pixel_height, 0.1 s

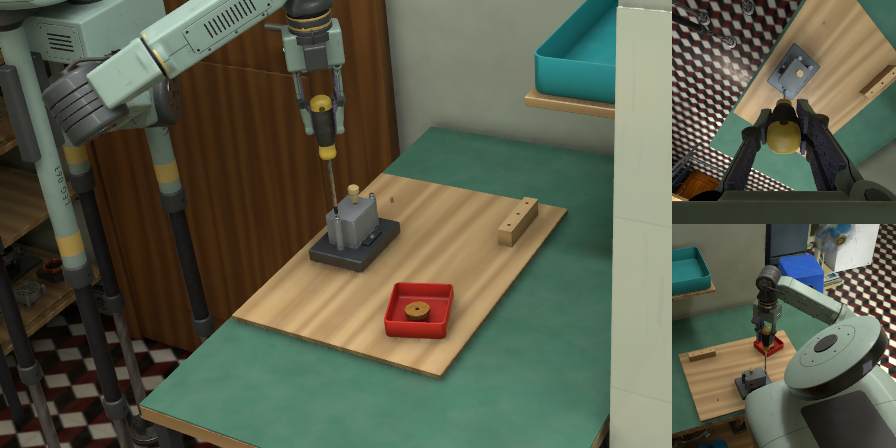R -105 741 1517, 0 100 0, 99 0 11, 31. Base. Camera 1008, -6 52 85, 99 11 0

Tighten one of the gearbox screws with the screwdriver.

R321118268500439500469 B500500500
